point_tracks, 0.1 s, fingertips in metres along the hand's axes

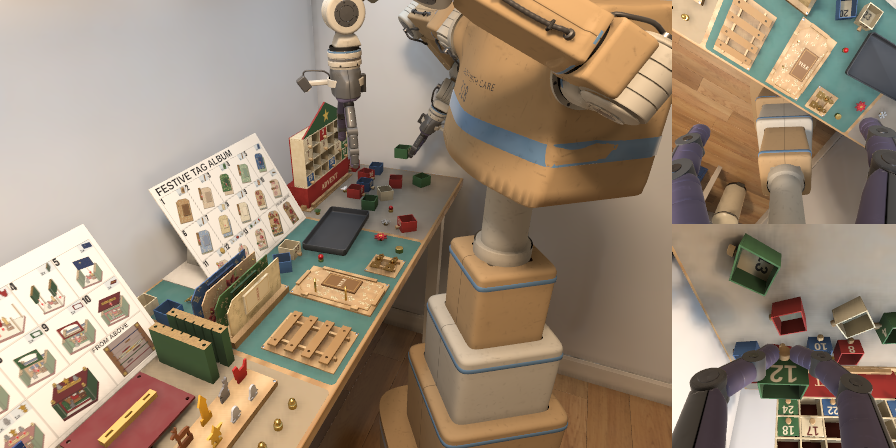R 259 -239 1514, -36 68 64, -48 45 -75, 7, tips 0 -12 146, 0 12 147. L 23 -149 867, 5 87 49, -14 -48 86, 126, tips 0 75 146, 0 -74 147. Base. Camera 679, -5 -87 -49
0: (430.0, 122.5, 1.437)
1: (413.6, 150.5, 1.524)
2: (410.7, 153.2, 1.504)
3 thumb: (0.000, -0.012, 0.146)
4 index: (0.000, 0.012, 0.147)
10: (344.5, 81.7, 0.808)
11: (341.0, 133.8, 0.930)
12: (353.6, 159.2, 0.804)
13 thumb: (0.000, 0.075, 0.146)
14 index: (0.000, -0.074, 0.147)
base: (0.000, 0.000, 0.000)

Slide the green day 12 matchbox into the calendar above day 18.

0: (413.9, 115.0, 1.448)
1: (397.4, 143.4, 1.532)
2: (395.3, 145.2, 1.516)
3 thumb: (0.000, -0.009, 0.145)
4 index: (0.000, 0.007, 0.145)
10: (344.5, 81.8, 0.808)
11: (341.1, 133.8, 0.930)
12: (353.6, 159.3, 0.804)
